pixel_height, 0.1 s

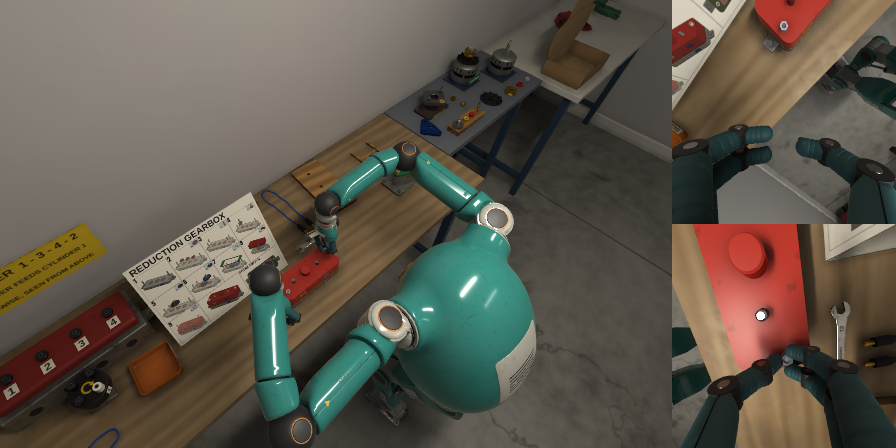R -10 1110 702, -1 100 -1, -60 1 80, 1, tips 0 -10 146, 12 10 147, -12 7 146. L -136 997 399, 0 100 0, 99 0 -11, 22, tips 0 20 130, 12 -19 131, -12 -19 131. Base. Camera 1195, 2 81 59, 100 -2 0

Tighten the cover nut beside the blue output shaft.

R325247085500558499499t500510495i500494497m500496498 L276320199500500500501t500500500i500500500m500500500 B500500500
